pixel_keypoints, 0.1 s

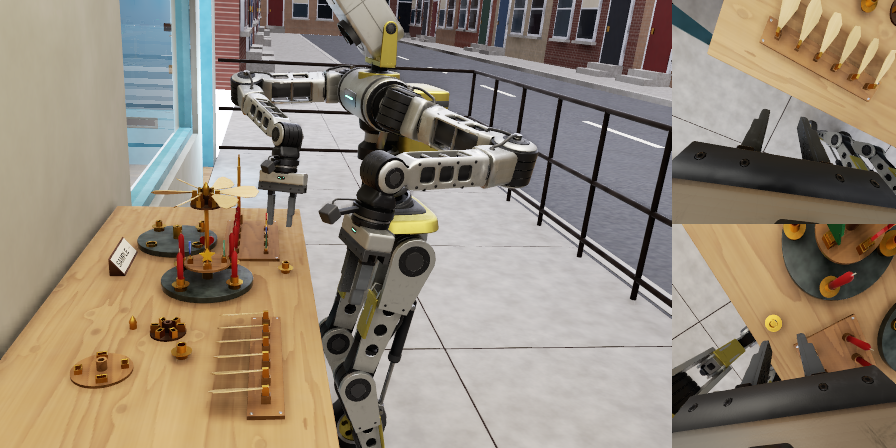R -137 -8 1489, -10 99 13, -98 -11 15, 36. L 25 113 1022, -25 94 25, -33 -33 88, 40. Base. Camera 610, 5 -94 -33

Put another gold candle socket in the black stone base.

R452448498460522501437520495 L532499500 B500500500
